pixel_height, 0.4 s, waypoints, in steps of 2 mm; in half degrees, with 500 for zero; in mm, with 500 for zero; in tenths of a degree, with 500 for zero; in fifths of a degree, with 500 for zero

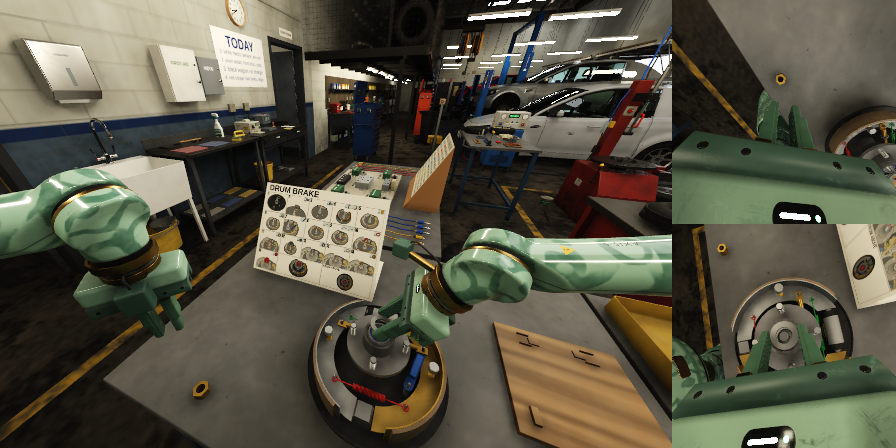R 86 357 256, -53 82 20, 35 0 94, 37. L -272 325 230, 0 100 1, 89 -1 46, 16. Base. Head 0 31. Camera 1394, 0 51 86, 100 0 0

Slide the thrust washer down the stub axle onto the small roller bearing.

R382326513500500500492 L167323535 B500500500
